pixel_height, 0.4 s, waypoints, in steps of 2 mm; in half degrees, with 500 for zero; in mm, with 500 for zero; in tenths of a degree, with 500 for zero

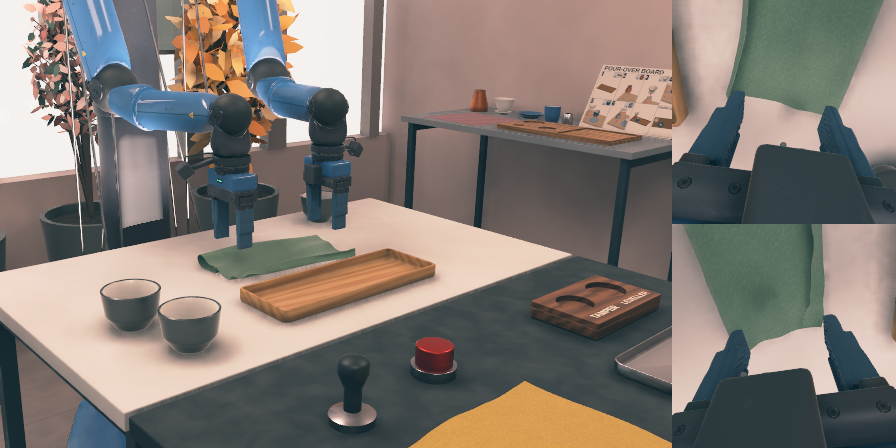R -180 407 1326, 0 100 0, 63 0 -78, 70. L -10 408 1465, 0 100 0, -63 0 78, 70. Base. Camera 1316, 1 27 96, 100 -2 0

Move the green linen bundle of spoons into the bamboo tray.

R221233453500500500520 L317215453500500500520 B500500500
